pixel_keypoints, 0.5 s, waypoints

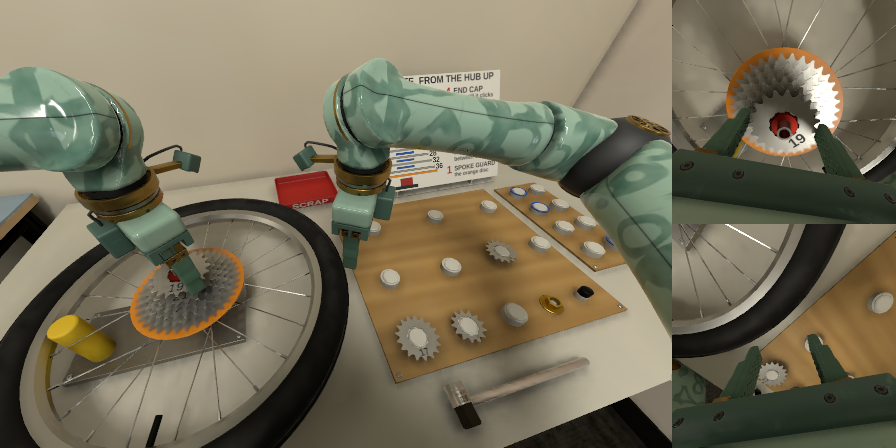R 31 35 400, -1 73 68, 27 -66 71, 57. L -230 66 362, -1 73 68, 81 41 -43, 79. Base. Head -14 43. Camera 442, 0 -73 -68

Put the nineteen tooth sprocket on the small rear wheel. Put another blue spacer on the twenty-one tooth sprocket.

R524437500 L302481527362596527330552515 B500500500
